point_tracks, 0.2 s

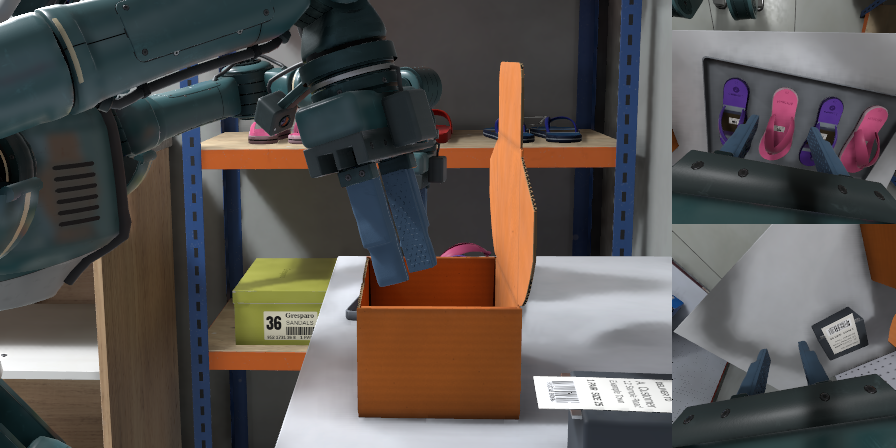R 49 26 678, 28 96 2, 47 -16 87, 40. L 112 15 1379, 1 99 17, 28 -17 94, 68. Base. Camera 346, -1 -99 -17
0: (356.6, 96.7, 0.676)
1: (385.7, 267.4, 0.652)
2: (420.7, 251.2, 0.704)
10: (412.8, 150.6, 1.359)
11: (418.4, 228.1, 1.421)
12: (405.9, 238.9, 1.338)
base: (0.000, 0.000, 0.000)

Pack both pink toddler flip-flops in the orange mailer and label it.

0: (356.6, 96.9, 0.676)
1: (385.7, 267.6, 0.653)
2: (420.6, 251.3, 0.705)
10: (418.5, 160.5, 1.359)
11: (423.8, 237.5, 1.421)
12: (411.7, 248.9, 1.338)
